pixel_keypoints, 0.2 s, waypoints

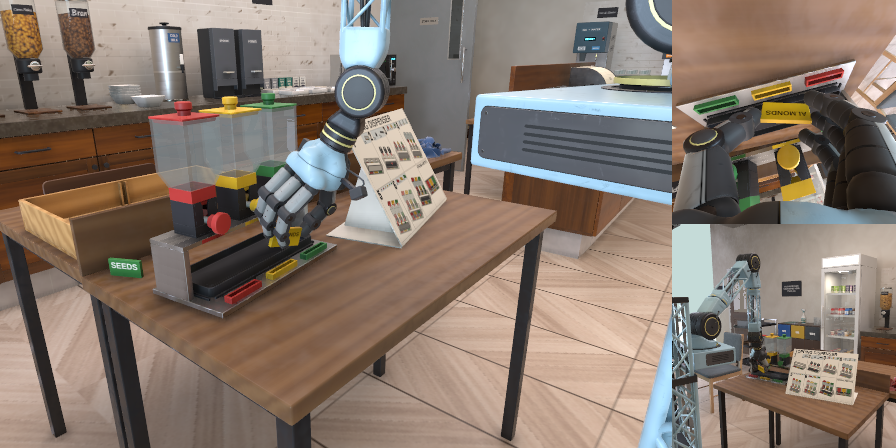R -84 5 893, -46 80 38, -63 0 -77, 65, tips 0 -42 176, 30 34 177, 0 46 179, -30 34 177. Base. Camera 409, -1 -94 -33

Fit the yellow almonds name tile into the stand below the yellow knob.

R477439498456510503433519510t500507499i500502500m500489499r500500500
